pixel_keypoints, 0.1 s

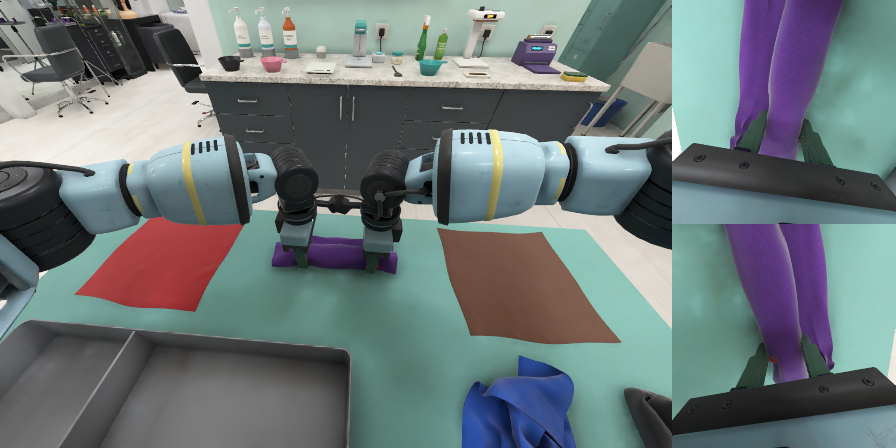R 76 75 524, -1 69 72, 10 -72 69, 43. L -69 65 535, 1 70 72, -10 71 -69, 44. Base. Head 0 46. Camera 1266, 0 -70 -72

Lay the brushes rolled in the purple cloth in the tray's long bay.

R542485480535561487535529480 L461477481466553488470523480 B500500500
